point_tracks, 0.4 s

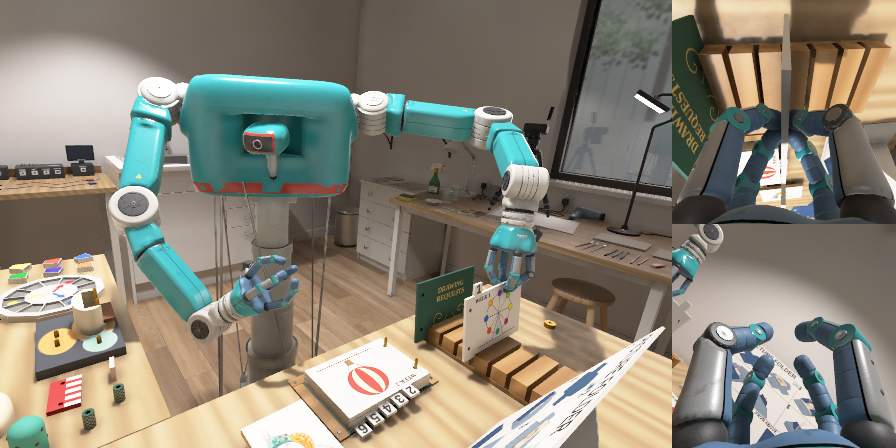R -92 91 687, 78 -52 -35, -34 11 -93, 30, tips 0 -21 123, 21 0 123, 0 22 123, -22 0 123. L 348 129 757, -12 99 12, 98 14 -14, 5, tips 0 10 119, 9 0 120, 0 -9 120, -10 0 120. Base. Camera 477, 5 -96 -29
0: (241.0, 300.9, 0.728)
1: (291.5, 269.0, 0.710)
2: (279.1, 275.2, 0.663)
3: (0.000, -0.021, 0.123)
4: (0.021, 0.000, 0.123)
5: (0.000, 0.022, 0.123)
6: (-0.022, 0.000, 0.123)
10: (514.9, 228.1, 0.743)
11: (510.8, 286.6, 0.756)
12: (497.9, 284.6, 0.759)
13: (0.000, 0.010, 0.119)
14: (0.009, 0.000, 0.120)
15: (0.000, -0.009, 0.120)
16: (-0.010, 0.000, 0.120)
base: (0.000, 0.000, 0.000)

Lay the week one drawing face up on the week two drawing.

0: (240.9, 300.7, 0.728)
1: (291.4, 268.8, 0.710)
2: (278.9, 275.1, 0.663)
6: (-0.021, 0.000, 0.123)
10: (510.5, 188.3, 0.701)
11: (501.2, 249.8, 0.721)
12: (491.2, 248.2, 0.720)
13: (0.000, -0.001, 0.112)
14: (-0.012, 0.000, 0.104)
15: (0.000, 0.013, 0.103)
16: (0.013, 0.000, 0.104)
